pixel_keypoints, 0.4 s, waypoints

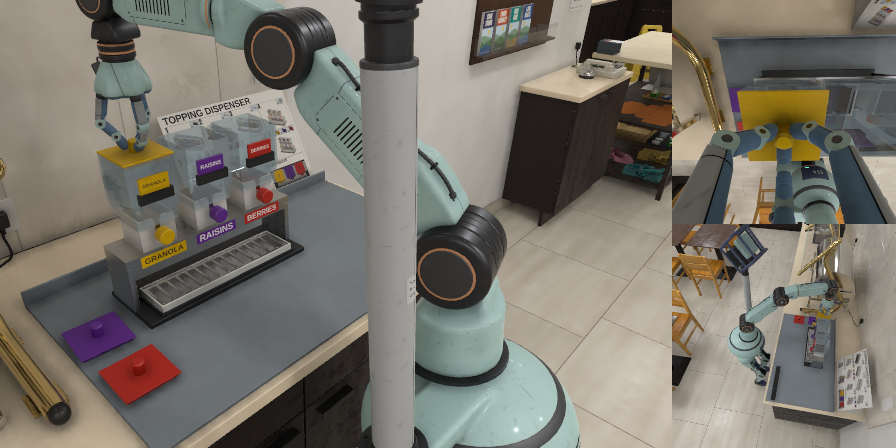R -372 -151 989, -1 87 49, 96 -12 24, 15, tips 0 -16 146, 14 8 146, -13 8 146. Base. Camera 698, 1 -87 -49

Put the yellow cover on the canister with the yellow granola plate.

R286275498285375497310372500t500493500i506503500m494503500
